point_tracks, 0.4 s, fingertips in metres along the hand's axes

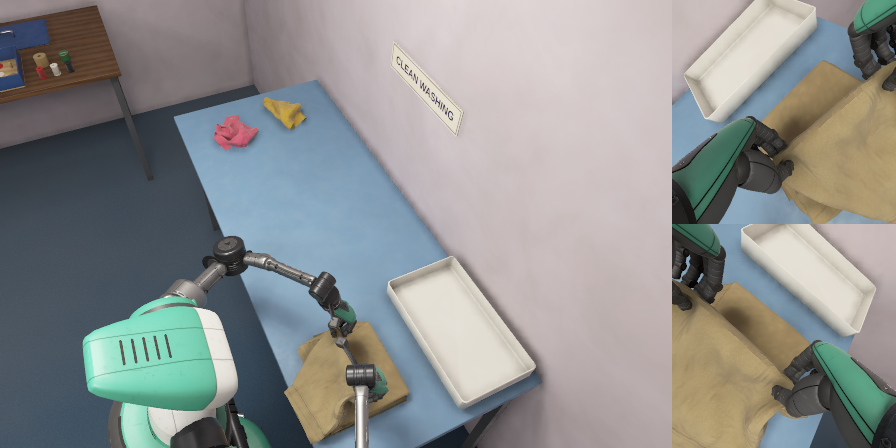R 64 459 1419, -36 65 66, 78 -17 60, 1, tips 19 42 123, 16 59 126, 4 56 125, -13 51 122, -28 53 109. L -2 328 1525, -33 73 60, -91 -8 -40, 2, tips 17 -44 122, 20 -63 126, 3 -60 126, -13 -55 122, -28 -56 109. Base. Camera 2320, 2 -63 -77
0: (376.1, 368.1, 1.339)
1: (355.3, 389.7, 1.413)
2: (361.0, 386.9, 1.425)
3 thumb: (0.019, 0.042, 0.123)
4 index: (0.016, 0.059, 0.126)
5 middle: (0.004, 0.056, 0.125)
6 ring: (-0.013, 0.051, 0.122)
7 little: (-0.028, 0.053, 0.109)
10: (348.3, 307.8, 1.453)
11: (331.1, 333.2, 1.520)
12: (337.9, 333.1, 1.529)
13 thumb: (0.017, -0.044, 0.122)
14 index: (0.020, -0.063, 0.126)
15 middle: (0.003, -0.060, 0.126)
16 ring: (-0.013, -0.055, 0.122)
17 little: (-0.028, -0.056, 0.109)
base: (0.000, 0.000, 0.000)

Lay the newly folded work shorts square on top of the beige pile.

0: (385.5, 366.8, 1.362)
1: (363.3, 388.2, 1.434)
2: (368.5, 385.8, 1.446)
3 thumb: (0.020, 0.071, 0.107)
4 index: (0.020, 0.036, 0.117)
5 middle: (0.005, 0.048, 0.121)
6 ring: (-0.013, 0.050, 0.121)
10: (357.5, 307.3, 1.476)
11: (339.3, 332.4, 1.542)
12: (345.2, 332.5, 1.550)
13 thumb: (0.020, -0.069, 0.108)
14 index: (0.020, -0.042, 0.117)
15 middle: (0.005, -0.050, 0.121)
16 ring: (-0.013, -0.054, 0.122)
